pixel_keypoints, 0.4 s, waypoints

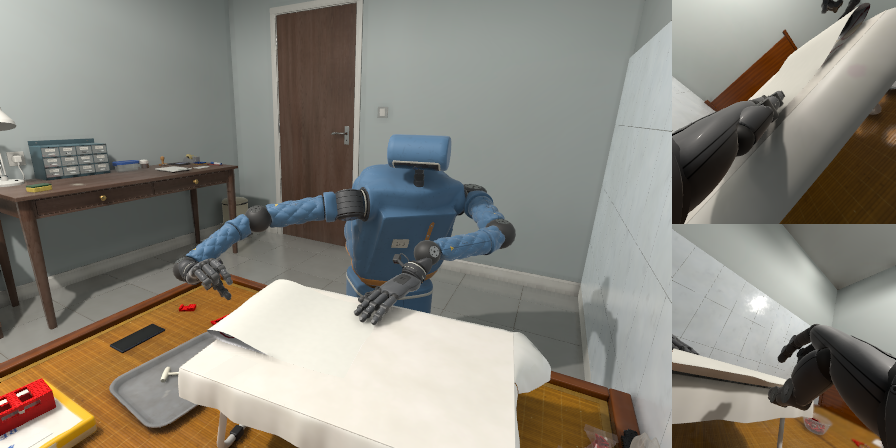R -285 167 956, 71 57 -41, 13 -69 -72, 25, tips 17 18 124, 26 75 125, 6 44 75, -13 40 67. L 124 253 966, -23 97 7, 68 11 72, 28, tips 58 -103 74, 33 -143 97, 6 -153 101, -22 -144 97. Camera 732, 1 -96 -28

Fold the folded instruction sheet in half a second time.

R363565487392612496392599496t500500500i500499500m500501500r500500501 L556579501549643498542645509t500500500i500500500m500510510r500500500
